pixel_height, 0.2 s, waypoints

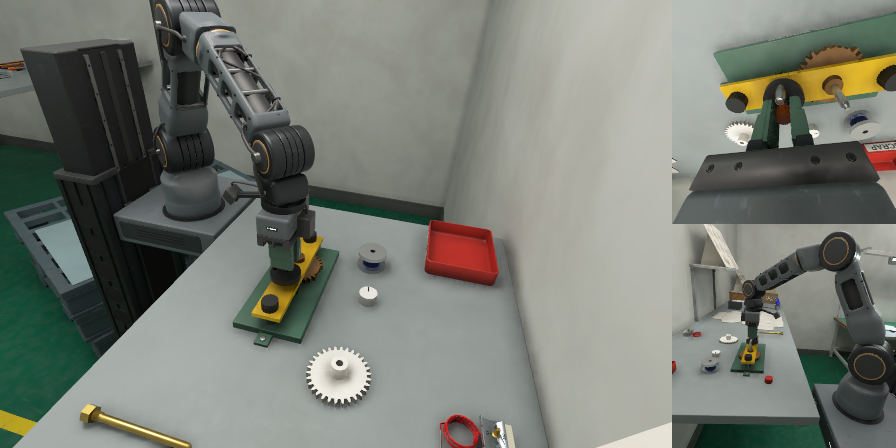R -67 386 505, 0 100 0, 25 0 97, 17. Base. Camera 482, 3 53 85, 100 -5 0

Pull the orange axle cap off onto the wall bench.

R284255099500500500483 B500500500
